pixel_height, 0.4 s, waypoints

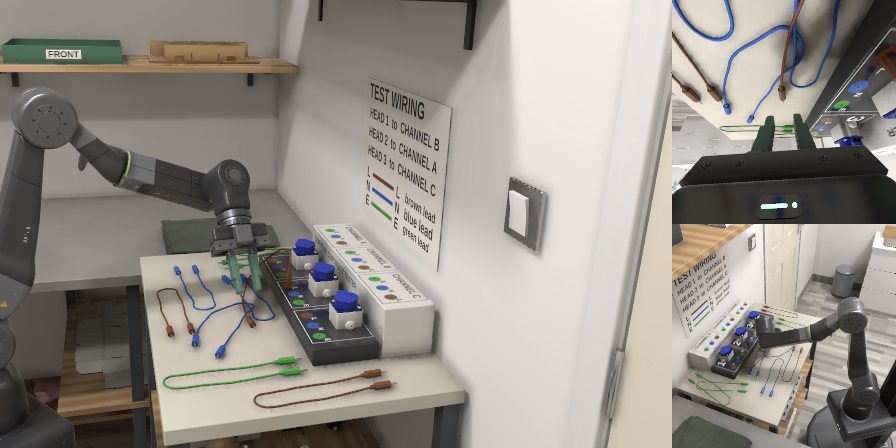R -151 561 1298, 26 79 -55, 90 0 43, 27. Base. Camera 636, 1 31 95, 100 -4 0

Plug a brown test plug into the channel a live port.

R248312023505500502500 B500500500
